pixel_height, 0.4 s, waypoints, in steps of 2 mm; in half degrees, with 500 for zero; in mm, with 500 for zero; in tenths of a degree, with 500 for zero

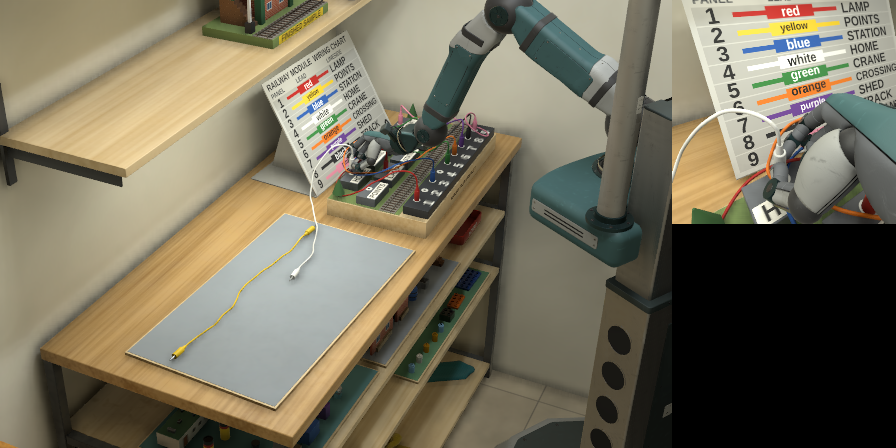R 38 1196 2227, -68 72 -15, -26 -4 97, 2, tips 18 34 107, 19 56 108, 7 45 63. Base. Camera 2102, 0 52 85, 100 0 0

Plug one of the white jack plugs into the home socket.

R358164452500503500498t500504498i501495498m500499502
